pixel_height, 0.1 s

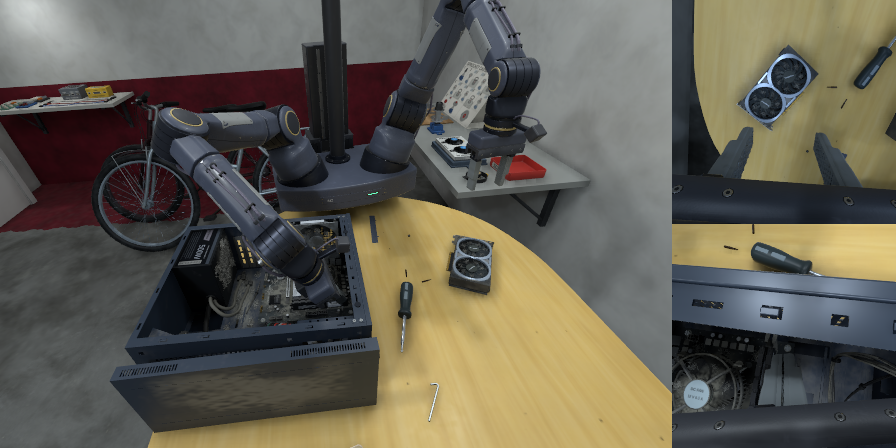R -16 540 480, 44 87 22, 31 8 -95, 0. L 331 362 656, -1 100 0, -97 0 -23, 62. Base. Camera 633, -3 58 81, 100 5 0

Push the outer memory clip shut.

R339297087499499500505 L485181270 B500500500
